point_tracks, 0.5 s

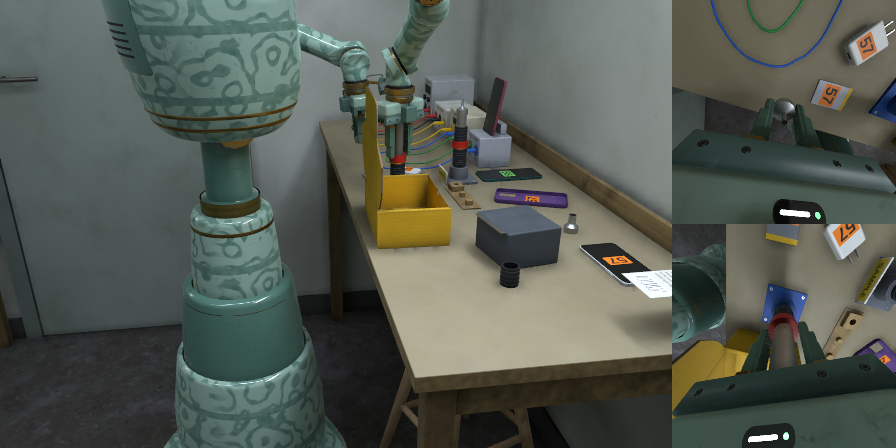R 148 -173 1446, 3 91 40, 83 -25 51, 39. L 65 -236 1665, 9 91 40, 23 38 -90, 28. Base. Camera 1346, -3 -92 -39
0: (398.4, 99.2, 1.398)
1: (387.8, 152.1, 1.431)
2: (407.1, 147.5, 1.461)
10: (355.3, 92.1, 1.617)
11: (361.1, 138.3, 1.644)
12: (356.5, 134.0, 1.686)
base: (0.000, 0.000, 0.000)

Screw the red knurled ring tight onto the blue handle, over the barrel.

0: (398.1, 99.1, 1.402)
1: (387.2, 148.0, 1.463)
2: (407.3, 151.1, 1.437)
10: (355.3, 92.2, 1.617)
11: (360.6, 137.9, 1.649)
12: (357.0, 134.5, 1.683)
